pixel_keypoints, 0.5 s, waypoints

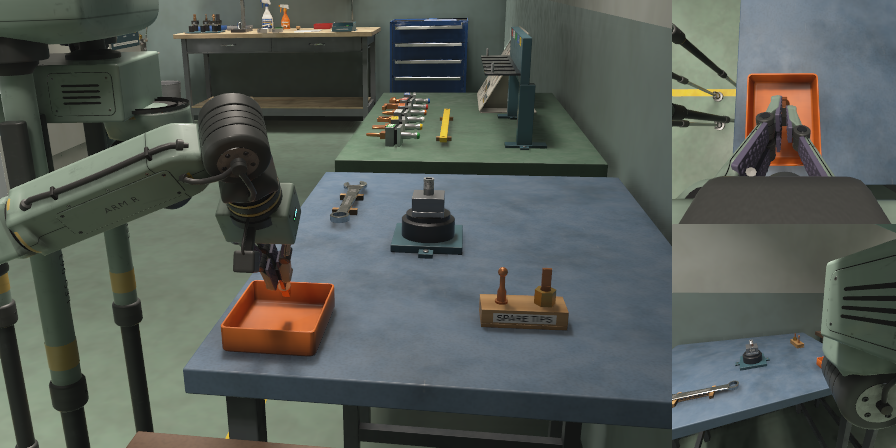R -74 59 920, 12 59 80, 98 3 -18, 4. Base. Camera 1292, -2 -95 -32

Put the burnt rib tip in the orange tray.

R423519509427598510456600507 B500500500
